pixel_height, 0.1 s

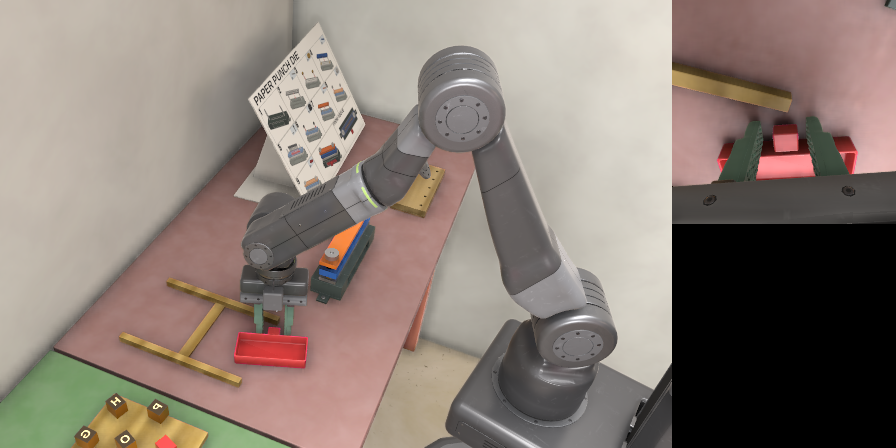R -47 891 754, 0 99 -14, 100 0 -1, 38. Base. Camera 908, 5 65 76, 100 -7 0

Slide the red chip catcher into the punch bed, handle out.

R273327017500500500462 B500500500
